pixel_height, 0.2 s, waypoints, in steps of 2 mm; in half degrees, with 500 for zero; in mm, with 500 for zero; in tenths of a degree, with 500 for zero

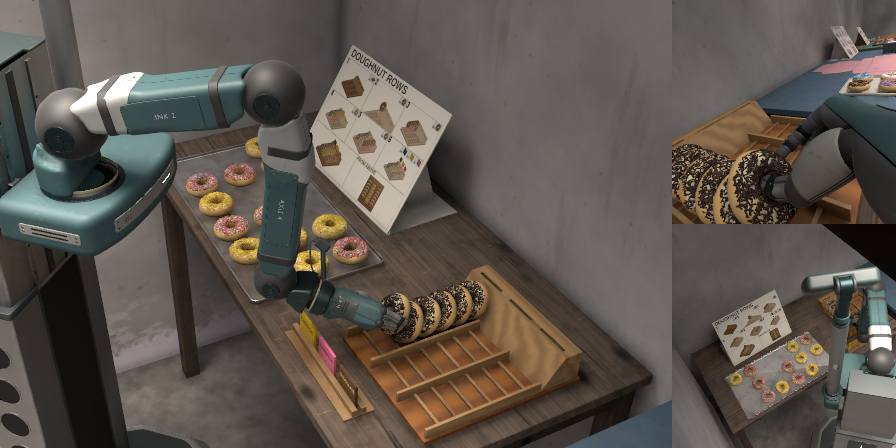R 121 1032 1188, 70 58 42, 59 -15 -79, 13, tips 15 27 124, 15 66 125, 7 44 66. Base. Camera 1903, 1 57 82, 100 -1 0

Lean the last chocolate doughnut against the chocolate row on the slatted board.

R396318434500500500487t501505499i500496499m500500501 B500500500
